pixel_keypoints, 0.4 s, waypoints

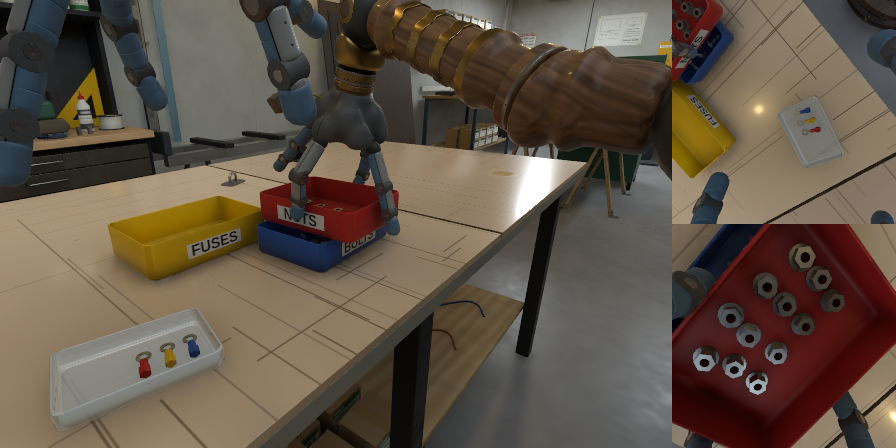R -8 -50 663, -19 83 53, 61 -32 72, 143, tips 0 -84 179, 127 0 172, 1 79 179, -127 0 172. L -102 -105 315, 22 78 58, 78 22 -59, 174, tips 0 97 179, 143 0 160, 0 -96 179, -146 0 158. Camera 280, -1 -94 -35

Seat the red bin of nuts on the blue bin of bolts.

R508358501463477504520440499t500499500i500500500m501501500r500500500 L299093499461315494316303503t500500500i503500498m500500500r500500500
